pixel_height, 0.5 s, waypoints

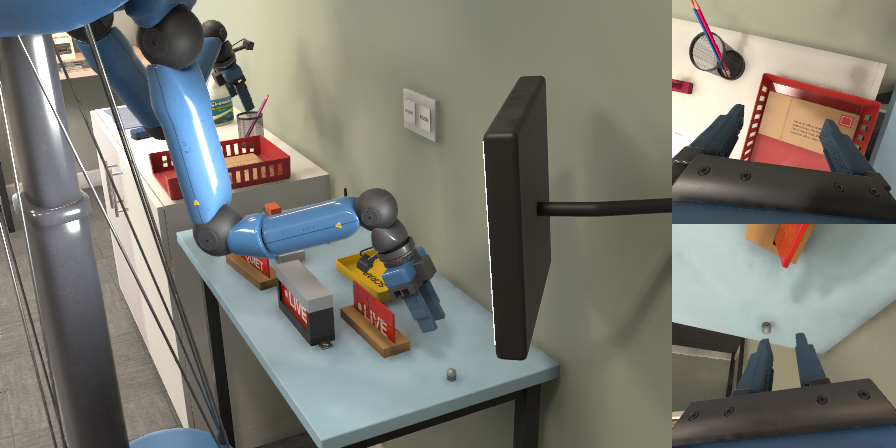R 134 728 1294, 41 90 -15, 45 -6 89, 30. L -302 564 2334, 22 90 37, 49 22 -84, 94. Base. Camera 824, -2 38 92, 100 5 0

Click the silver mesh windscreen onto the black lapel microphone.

R449356045490495495500 L240098260 B500500500
